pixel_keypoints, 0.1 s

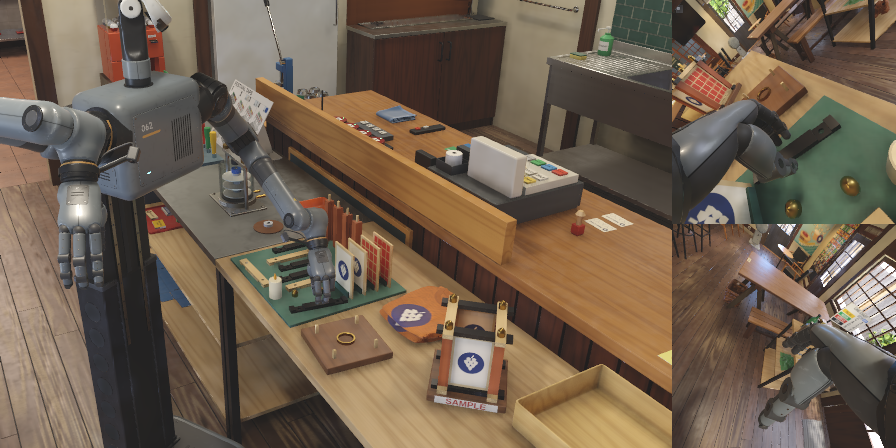R -406 64 1187, -2 90 44, 17 44 -88, 96, tips 17 -13 122, 29 106 123, 6 107 125, -18 107 121. L -53 208 2054, -2 90 44, -33 -42 84, 31, tips 17 -23 123, 26 -71 124, 6 -71 125, -13 -40 67. Base. Camera 1149, 2 -89 -45

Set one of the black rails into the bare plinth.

R251458500 L482551500478597502485612498t500500500i500500500m500500500r500500500 B500500500
